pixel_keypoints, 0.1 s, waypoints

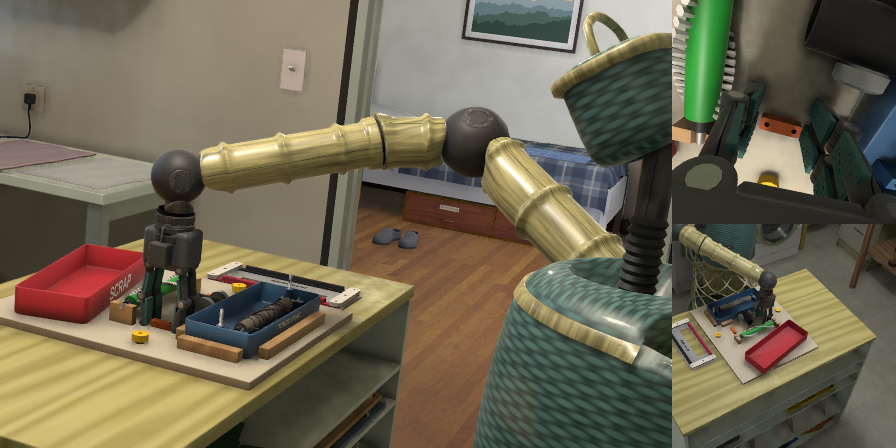R -274 149 1692, -11 97 22, 93 18 -33, 47. Camera 575, 11 -97 -22

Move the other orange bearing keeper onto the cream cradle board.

R338510498314610498351624497
